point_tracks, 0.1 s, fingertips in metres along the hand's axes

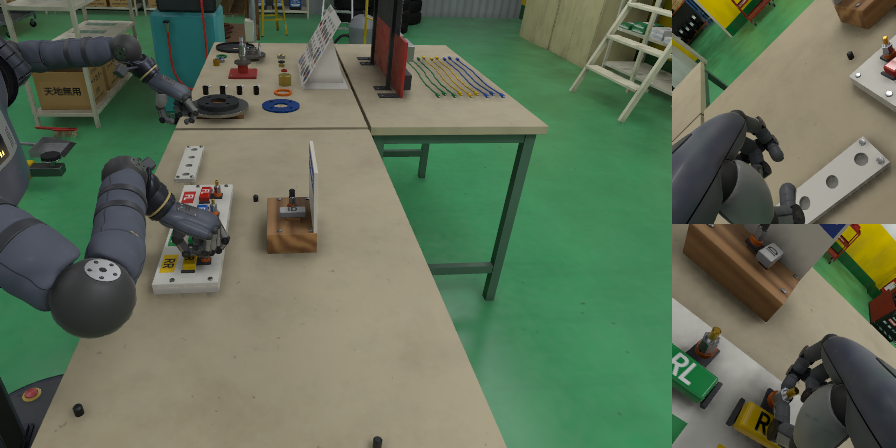R -255 65 988, 2 85 53, 98 -11 14, 3, tips 18 34 106, 18 58 108, 6 45 63, -10 43 56, -22 42 51. L -417 -264 1348, 2 85 53, -100 1 3, 14, tips 17 -27 106, 18 -67 108, 7 -44 74, -10 -40 66, -21 -39 60. Base. Camera 621, 3 -85 -52
0: (194.5, 203.3, 0.925)
1: (198.9, 257.1, 0.987)
2: (210.8, 255.6, 0.990)
3 thumb: (0.018, 0.034, 0.106)
4 index: (0.018, 0.058, 0.108)
5 middle: (0.006, 0.045, 0.063)
6 ring: (-0.010, 0.043, 0.056)
7 little: (-0.022, 0.042, 0.051)
10: (170.5, 79.6, 1.285)
11: (173.0, 124.5, 1.349)
12: (185.4, 124.3, 1.348)
13 thumb: (0.017, -0.027, 0.106)
14 index: (0.018, -0.067, 0.108)
15 middle: (0.007, -0.044, 0.074)
16 ring: (-0.010, -0.040, 0.066)
17 little: (-0.021, -0.039, 0.060)
base: (0.000, 0.000, 0.000)

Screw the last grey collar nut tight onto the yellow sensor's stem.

0: (195.2, 203.6, 0.924)
1: (199.0, 257.9, 0.985)
2: (212.1, 254.4, 0.994)
3 thumb: (0.018, 0.031, 0.106)
4 index: (0.018, 0.061, 0.108)
5 middle: (0.007, 0.045, 0.063)
7 little: (-0.021, 0.042, 0.051)
10: (170.6, 79.6, 1.285)
11: (173.0, 124.5, 1.349)
12: (185.4, 124.3, 1.348)
14 index: (0.017, -0.067, 0.108)
15 middle: (0.007, -0.044, 0.073)
